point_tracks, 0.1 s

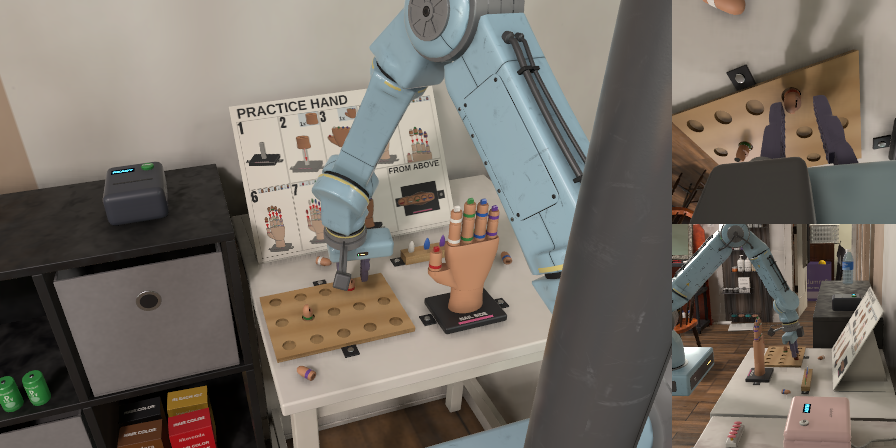R 15 90 962, 1 76 66, 99 -11 11, 28. Base. Camera 608, -3 -86 -51
0: (344.2, 222.3, 0.883)
1: (330.4, 276.6, 0.959)
2: (357.5, 273.3, 0.965)
base: (0.000, 0.000, 0.000)

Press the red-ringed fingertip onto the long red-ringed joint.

0: (344.6, 228.3, 0.889)
1: (330.7, 281.7, 0.965)
2: (357.8, 278.5, 0.970)
